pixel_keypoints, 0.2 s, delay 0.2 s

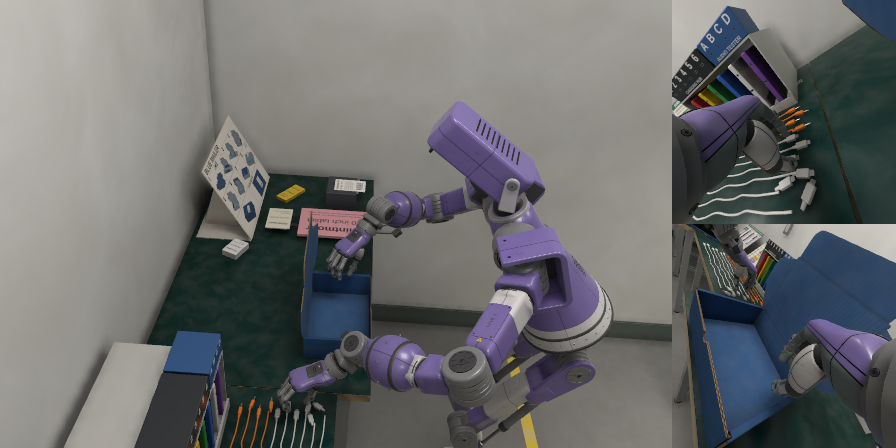R 24 148 1826, -24 88 42, -71 14 -69, 32, tips 15 23 125, 21 70 125, 4 71 126, -13 71 121. L -97 435 1527, -26 82 51, 94 10 32, 36, tips 15 -22 125, 21 -72 126, 4 -72 126, -12 -72 122. Base. Camera 2065, 4 -81 -58

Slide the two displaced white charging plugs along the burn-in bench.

R517521500514570502500577498t500500500i500501501r500499500 L475713486492757490467766497t500501500i500500500 B500500500
